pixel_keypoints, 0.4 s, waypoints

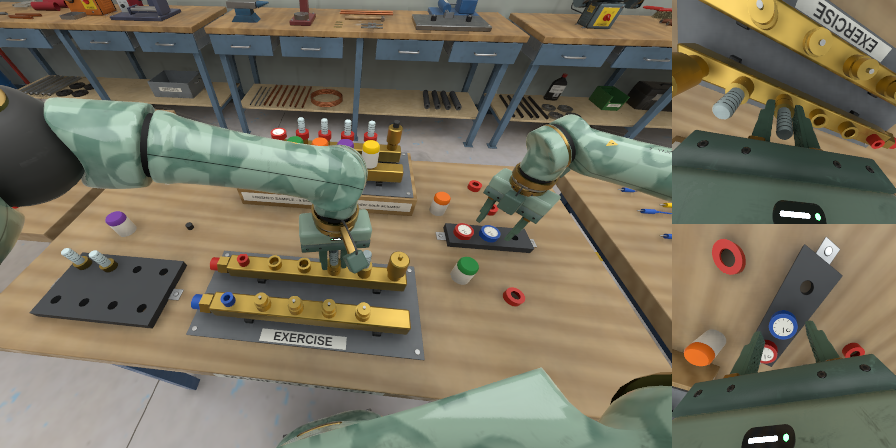R 363 4 578, -1 64 77, 63 60 -50, 58. L -4 72 487, -2 64 77, -99 7 -8, 26. Base. Head -14 50. Camera 1382, 0 -64 -77

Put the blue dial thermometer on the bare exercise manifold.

R688441500 L499496500491546522504565478 B500500500
